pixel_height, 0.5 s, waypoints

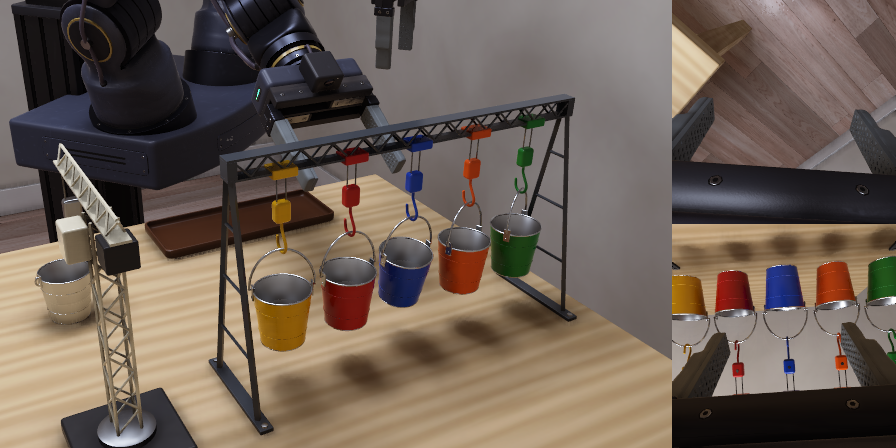R 22 283 698, 43 53 -73, 86 0 51, 90. L 92 269 1114, 0 100 0, 33 0 94, 110. Camera 426, 1 44 90, 100 -2 0

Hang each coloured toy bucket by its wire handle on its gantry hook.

R349160146500500500500 L394050157500500500500
